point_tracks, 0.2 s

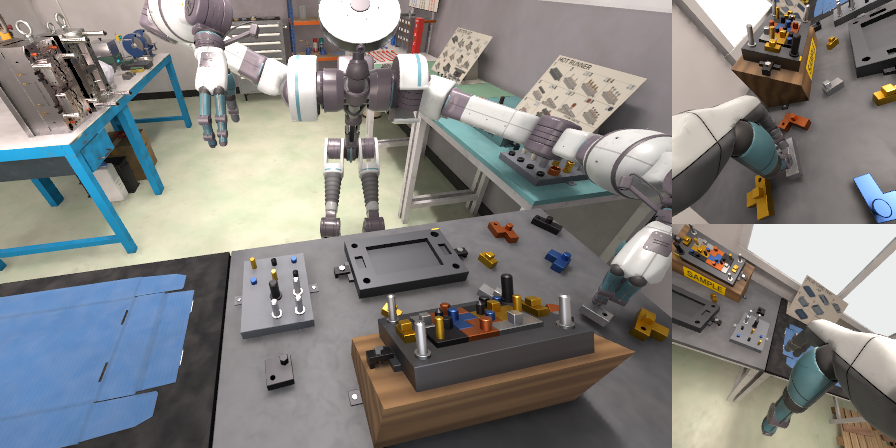R -267 -239 738, 1 77 64, 0 64 -77, 119, tips 21 -14 152, 30 130 154, 6 130 155. L 550 145 617, 1 76 65, 72 -46 52, 0, tips 21 -45 153, 24 -73 155, 9 -55 81. Base. Camera 573, -1 -77 -64
0: (213.2, 72.6, 0.661)
1: (233.8, 115.3, 0.792)
2: (217.8, 137.7, 0.685)
3: (0.021, -0.014, 0.152)
4: (0.030, 0.130, 0.154)
5: (0.006, 0.130, 0.155)
10: (640.8, 252.9, 0.539)
11: (604.2, 290.9, 0.622)
12: (601.7, 296.6, 0.611)
13: (0.021, -0.045, 0.153)
14: (0.024, -0.073, 0.155)
15: (0.009, -0.055, 0.081)
base: (0.000, 0.000, 0.000)

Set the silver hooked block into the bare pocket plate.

0: (213.1, 72.5, 0.662)
1: (233.8, 115.2, 0.792)
2: (217.8, 137.6, 0.685)
10: (644.2, 247.6, 0.532)
11: (606.8, 286.8, 0.615)
12: (604.3, 292.4, 0.605)
13: (0.024, -0.066, 0.145)
14: (0.028, -0.053, 0.147)
15: (0.009, -0.056, 0.079)
